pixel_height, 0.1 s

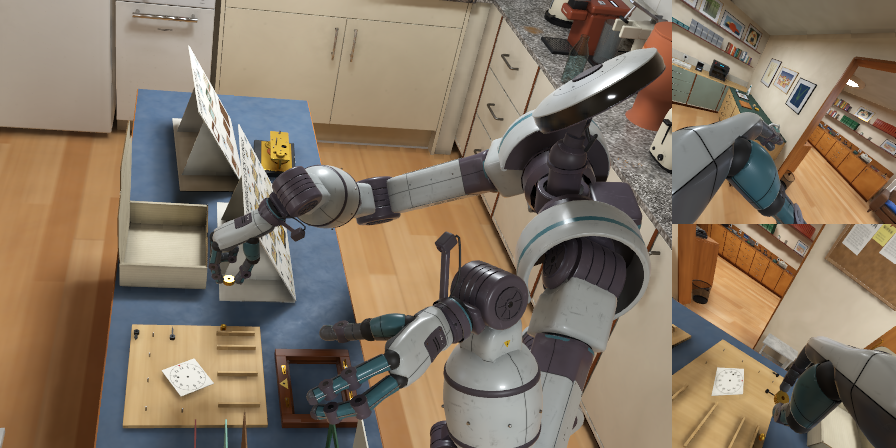R -59 1179 1397, -5 100 -1, -99 -5 -14, 10, tips 22 36 153, 23 77 155, 9 55 82. L 107 787 776, -90 44 3, 9 11 99, 119, tips 21 14 152, 30 -130 154, 6 -130 154. Base. Camera 1396, 9 58 81, 99 -15 0

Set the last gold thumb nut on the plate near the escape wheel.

R231253273500501500490t500506499i501494498m500500501 L326364609 B500500500
